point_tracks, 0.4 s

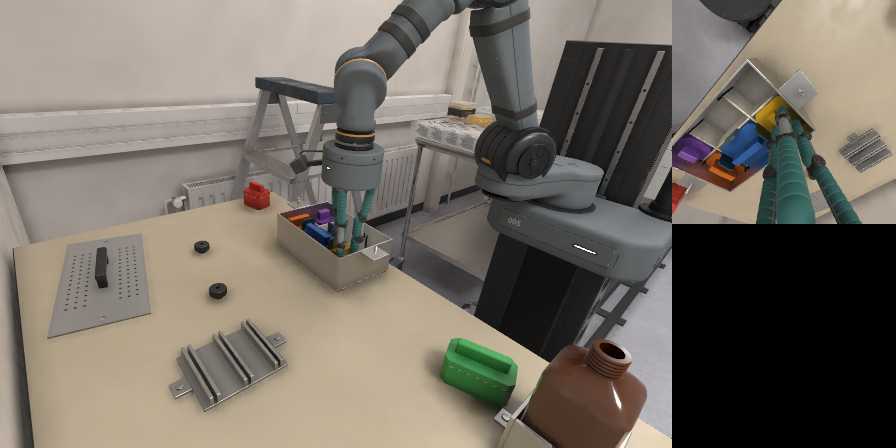R 15 49 674, -7 89 45, 62 39 -68, 22. Base. Camera 409, 7 -89 -45
0: (348.6, 189.6, 0.620)
1: (335.8, 244.5, 0.688)
2: (350.2, 254.5, 0.660)
base: (0.000, 0.000, 0.000)

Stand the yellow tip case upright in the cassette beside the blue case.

0: (348.6, 189.6, 0.620)
1: (333.4, 242.8, 0.693)
2: (352.9, 256.3, 0.655)
